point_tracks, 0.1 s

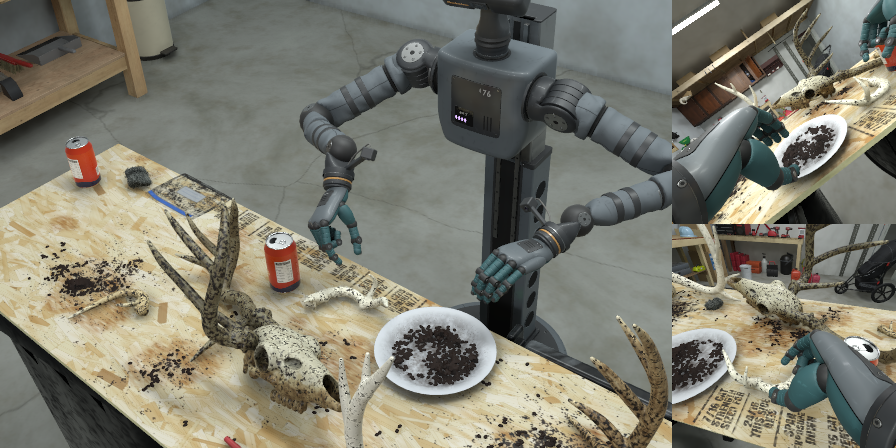R 22 60 1737, 40 91 10, -72 38 -57, 23, tips 15 20 125, 15 73 125, 6 43 74, -10 40 66, -22 39 60. L 289 130 1637, -48 84 26, 70 18 69, 44, tips 15 -18 124, 21 -77 125, 4 -77 125, -12 -78 122, -27 -80 109. Camera 2036, -7 -79 -61
0: (322.2, 198.6, 1.725)
1: (353.5, 248.7, 1.749)
2: (338.1, 257.3, 1.724)
3: (0.015, 0.020, 0.125)
4: (0.015, 0.073, 0.125)
5: (0.006, 0.043, 0.074)
6: (-0.010, 0.040, 0.066)
7: (-0.022, 0.039, 0.060)
10: (520.5, 238.9, 1.607)
11: (496.3, 293.6, 1.660)
12: (477.0, 289.3, 1.615)
13: (0.015, -0.018, 0.124)
14: (0.021, -0.077, 0.125)
15: (0.004, -0.077, 0.125)
16: (-0.012, -0.078, 0.122)
17: (-0.027, -0.080, 0.109)

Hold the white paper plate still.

0: (323.8, 202.5, 1.721)
1: (354.3, 252.1, 1.753)
2: (339.2, 261.3, 1.727)
4: (0.015, 0.074, 0.125)
5: (0.007, 0.043, 0.075)
7: (-0.021, 0.039, 0.060)
10: (517.0, 244.9, 1.613)
11: (495.7, 299.9, 1.667)
12: (474.8, 296.0, 1.624)
13: (0.015, -0.017, 0.124)
14: (0.021, -0.078, 0.125)
17: (-0.027, -0.079, 0.109)
